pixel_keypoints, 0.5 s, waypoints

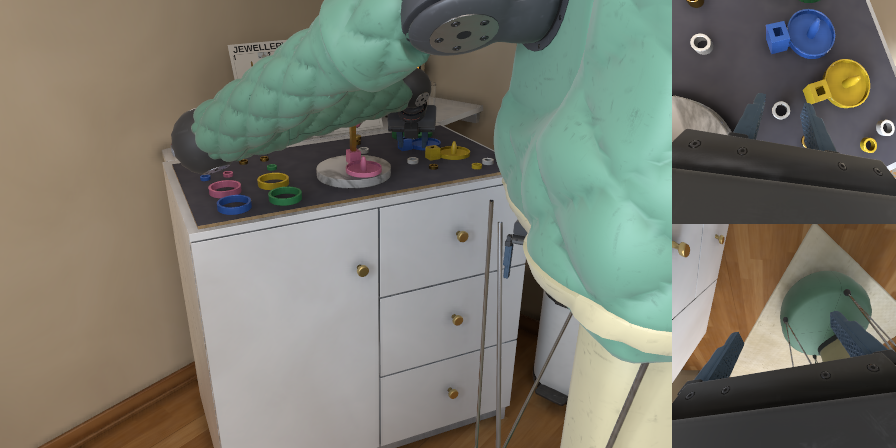R 429 115 1311, -4 96 28, 90 16 -42, 110. L 191 -205 1523, 13 45 88, 99 4 -16, 46. Camera 1329, -3 -91 -42

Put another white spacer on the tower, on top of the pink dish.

R705499500667570500729587500 L575355513588398512563396512
